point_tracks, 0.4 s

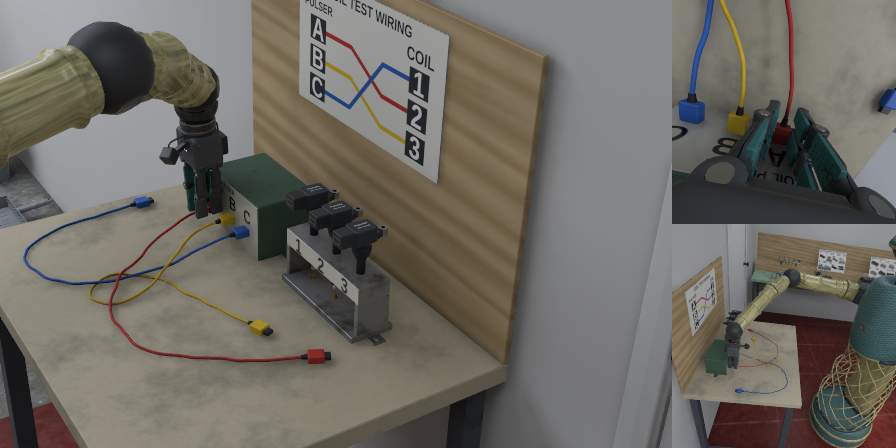R -242 -39 1890, 1 86 52, -54 -43 73, 21. Camera 961, 2 -87 -49
0: (198.6, 143.2, 1.828)
1: (208.6, 206.3, 1.875)
2: (198.7, 197.0, 1.905)

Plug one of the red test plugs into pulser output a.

0: (198.2, 143.3, 1.828)
1: (210.2, 208.3, 1.870)
2: (196.3, 195.2, 1.911)
